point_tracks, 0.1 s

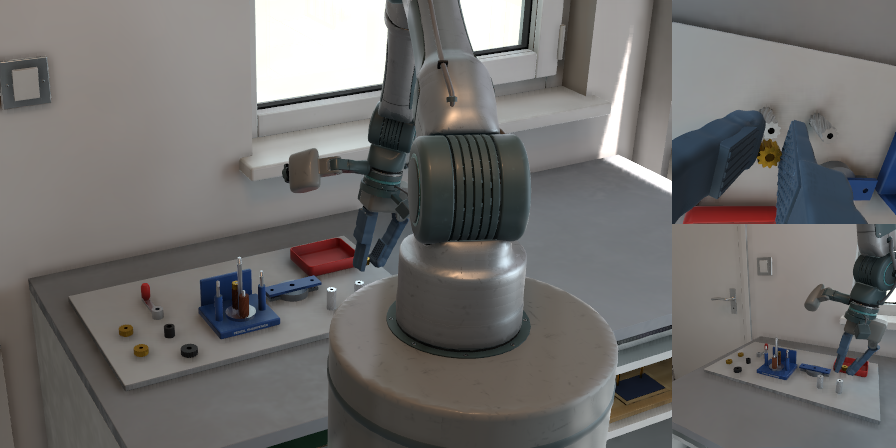R 47 66 1924, -20 92 34, -90 -4 -42, 15. Base. Camera 977, 1 -90 -43
0: (376.6, 197.2, 1.882)
1: (370.6, 261.2, 1.931)
2: (352.8, 260.7, 1.916)
base: (0.000, 0.000, 0.000)

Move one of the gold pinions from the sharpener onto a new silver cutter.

0: (375.4, 199.1, 1.884)
1: (367.4, 263.0, 1.931)
2: (353.5, 262.6, 1.920)
